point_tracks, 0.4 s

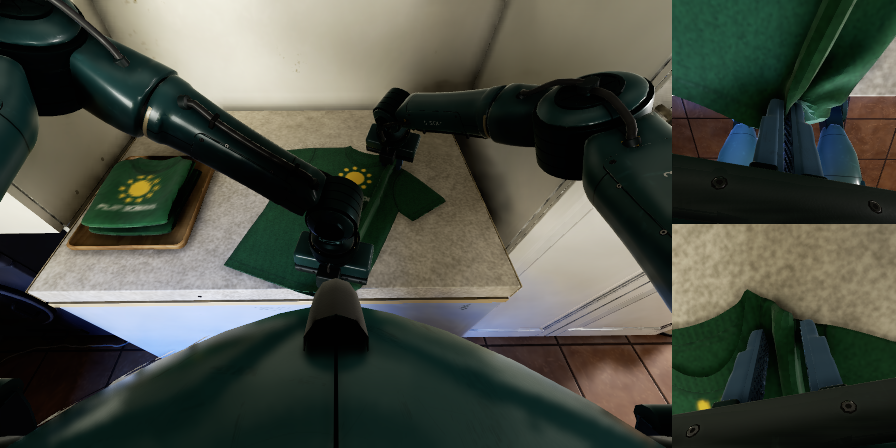R 143 -157 721, 17 26 95, 91 32 -25, 28. L -5 109 500, -2 61 79, 97 19 -12, 4. Base. Head 0 52. Camera 1372, 0 -62 -79
0: (391.8, 136.0, 0.607)
1: (381.8, 159.4, 0.727)
2: (399.8, 164.4, 0.715)
10: (333.2, 248.0, 0.405)
11: (338.7, 285.9, 0.498)
12: (325.8, 283.1, 0.501)
base: (0.000, 0.000, 0.000)
head: (0.000, 0.906)

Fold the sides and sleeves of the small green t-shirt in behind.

0: (392.1, 137.5, 0.610)
1: (384.4, 161.4, 0.729)
2: (397.4, 165.0, 0.720)
10: (333.3, 247.8, 0.405)
11: (337.8, 285.5, 0.499)
12: (326.9, 283.1, 0.502)
